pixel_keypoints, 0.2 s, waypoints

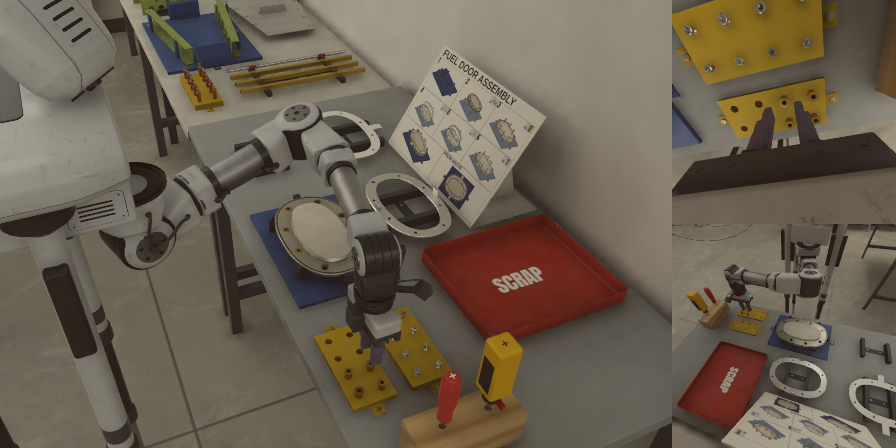R 62 222 1134, 0 78 62, 40 57 -72, 29. Base. Camera 1788, 1 -79 -62

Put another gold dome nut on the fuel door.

R537624509 B500500500
